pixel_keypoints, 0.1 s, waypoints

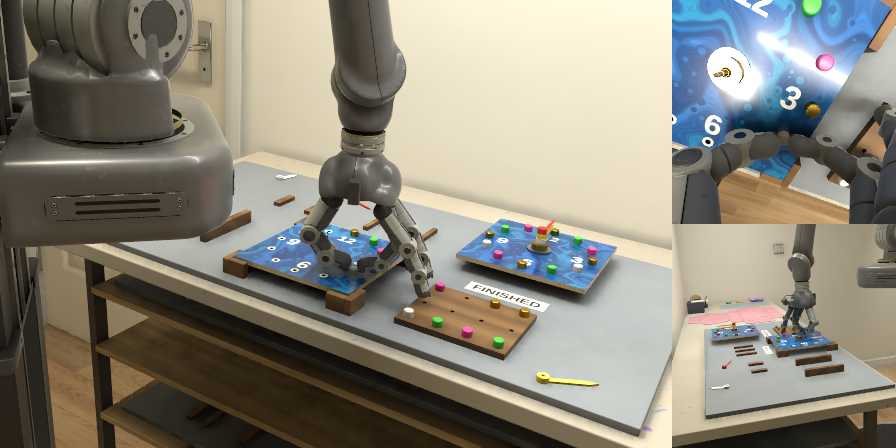R 26 64 1050, -5 93 37, 98 11 -14, 7, tips 0 -17 156, 30 101 173, 0 14 158, -30 101 173. Base. Camera 487, 6 -93 -36

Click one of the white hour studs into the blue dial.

R523440498507556498528560497t500498500i500503499m500501500r500501500 B501500500
